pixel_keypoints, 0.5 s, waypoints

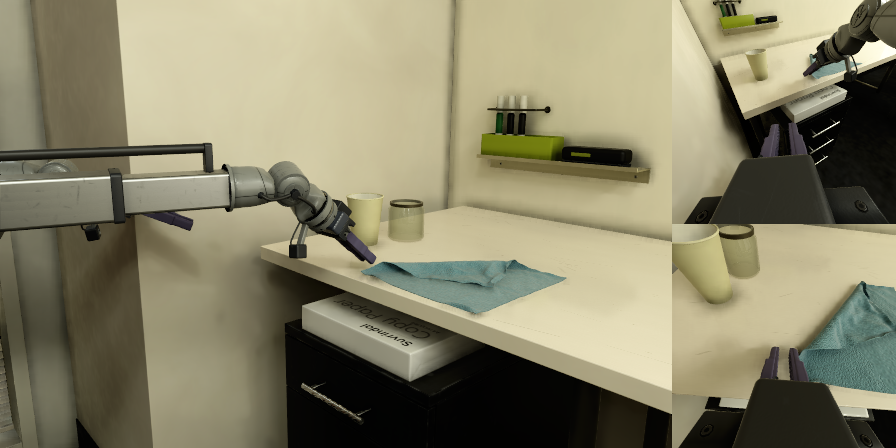R 56 61 1102, 57 54 62, 65 16 -74, 14. L -290 -1 1111, 89 35 30, 23 21 -95, 13. Camera 1068, 0 -98 -22

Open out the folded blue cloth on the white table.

R491482482533514478544520474 L289464500350500500350495500
